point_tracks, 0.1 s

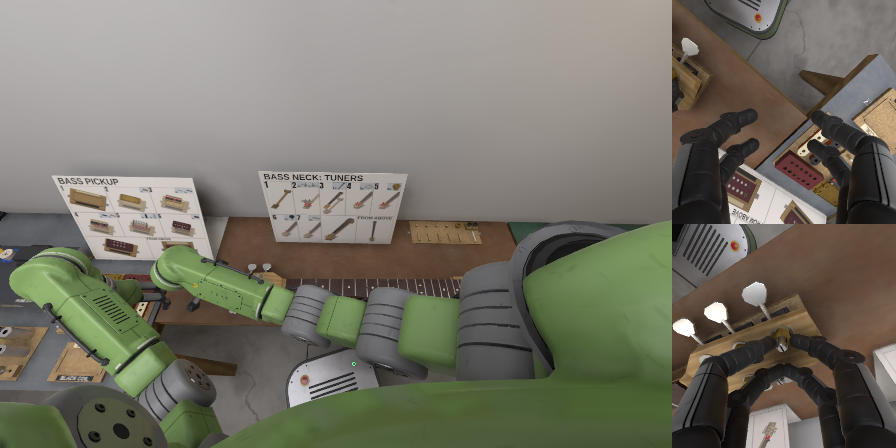R -313 188 746, 9 38 92, -90 -37 24, 13, tips 17 -15 145, 18 14 145, -18 4 146, -18 -5 145. L -492 225 636, 0 54 84, -78 53 -34, 55, tips 19 36 147, 18 -36 147, -18 -36 147, -18 35 147. Base. Head -16 57. Camera 791, 0 -54 -84
0: (211.4, 277.4, 0.635)
1: (237.5, 286.4, 0.742)
2: (229.0, 281.8, 0.750)
3: (0.017, -0.015, 0.145)
4: (0.018, 0.014, 0.145)
5: (-0.018, 0.004, 0.146)
6: (-0.018, -0.005, 0.145)
10: (111.8, 295.5, 0.535)
11: (132.1, 318.4, 0.623)
12: (161.9, 299.7, 0.649)
13: (0.019, 0.036, 0.147)
14: (0.018, -0.036, 0.147)
15: (-0.018, -0.036, 0.147)
16: (-0.018, 0.035, 0.147)
base: (0.000, 0.000, 0.000)
head: (-0.279, 0.995)

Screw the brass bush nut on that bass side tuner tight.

0: (211.8, 278.0, 0.637)
1: (236.1, 286.0, 0.745)
2: (231.0, 283.2, 0.750)
3: (0.018, 0.009, 0.133)
4: (0.016, -0.020, 0.126)
5: (-0.018, -0.031, 0.121)
6: (-0.018, 0.028, 0.122)
10: (111.6, 295.6, 0.535)
11: (132.0, 318.4, 0.624)
12: (161.8, 299.8, 0.649)
14: (0.018, -0.035, 0.146)
